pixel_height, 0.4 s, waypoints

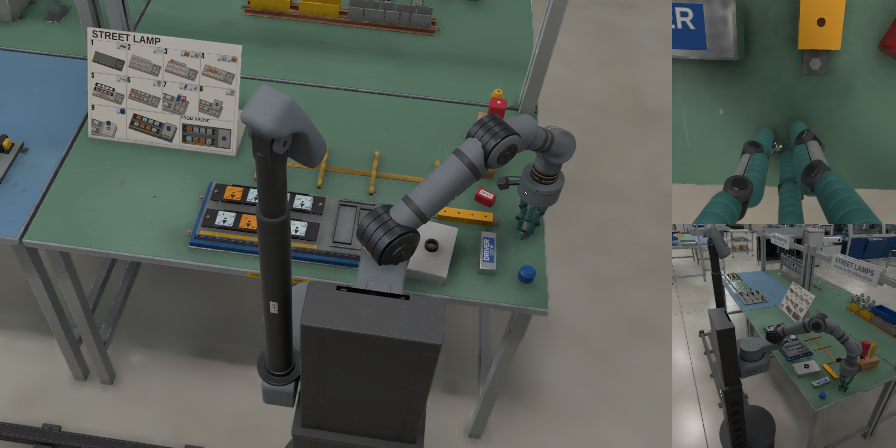R 533 1439 1229, 0 100 -1, -59 0 81, 21. Base. Camera 1453, 3 76 65, 100 -3 0

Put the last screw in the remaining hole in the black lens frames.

R524229014500500501487 B500500500
